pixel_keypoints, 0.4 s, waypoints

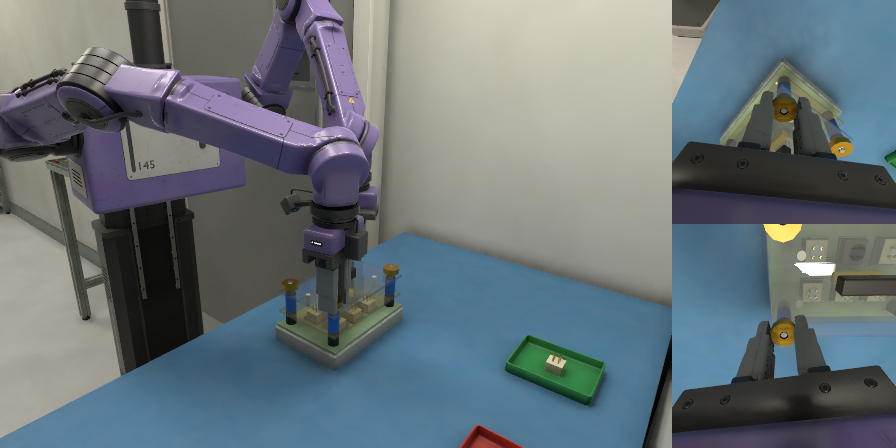R -3 112 691, -1 94 35, 50 -30 82, 25. L 26 51 858, -1 94 34, 98 8 -17, 25. Base. Camera 457, 1 -94 -35

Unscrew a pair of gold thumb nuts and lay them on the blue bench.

R498498499502625488492597511 L514446501525533524500544477 B500500500
